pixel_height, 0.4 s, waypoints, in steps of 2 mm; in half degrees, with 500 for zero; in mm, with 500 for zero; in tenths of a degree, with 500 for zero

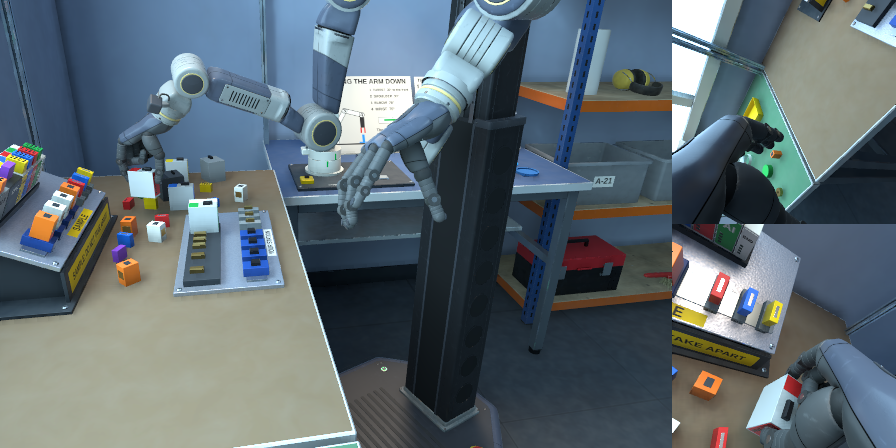R -393 344 997, -1 100 -1, -99 -1 13, 30, tips 15 15 124, 15 77 125, 6 44 69, -10 40 62, -21 40 55. L 79 241 577, 8 92 -38, 98 0 19, 96, tips 15 12 123, 21 -106 124, 4 -106 125, -13 -107 122, -28 -104 102. Base. Camera 1244, 1 40 91, 100 -3 0

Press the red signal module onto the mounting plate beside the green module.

R164163473500483499485t503537489i505462487m500500496r500500497l500501497 L393214502500500500500 B500500500
